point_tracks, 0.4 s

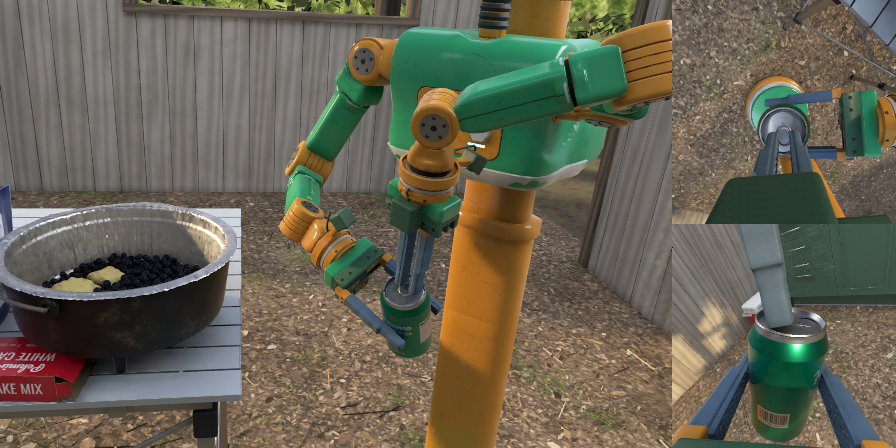R 107 134 816, 70 61 -38, -72 57 -41, 64. L 95 72 777, -7 81 58, -69 -45 56, 12. Camera 508, 5 -93 -37
0: (351.4, 265.6, 0.862)
1: (434.0, 302.4, 0.834)
2: (392.7, 341.8, 0.799)
10: (422.1, 201.3, 0.708)
11: (399.1, 272.6, 0.786)
12: (417.8, 285.0, 0.769)

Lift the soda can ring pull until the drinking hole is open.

0: (350.0, 266.9, 0.862)
1: (429.6, 307.7, 0.832)
2: (392.8, 340.5, 0.798)
10: (422.4, 200.1, 0.707)
11: (402.6, 273.8, 0.782)
12: (414.4, 281.6, 0.771)
